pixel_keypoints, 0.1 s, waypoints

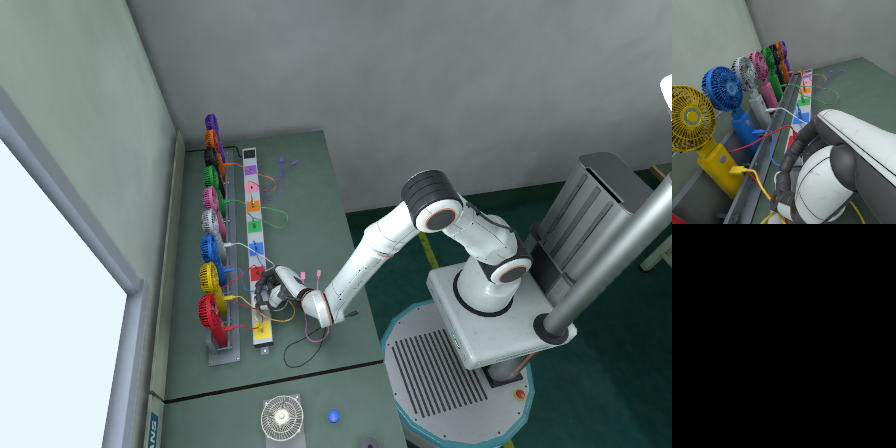R -244 220 1225, -78 45 44, -8 -77 64, 0, tips 25 55 154, 27 73 154, 9 64 89, -14 60 80, -31 60 73. Base. Camera 1137, -1 -64 -77

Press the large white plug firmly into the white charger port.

R449585502420614501421601505t499489502i497517503m500498511r500498509l501496511 B500501500
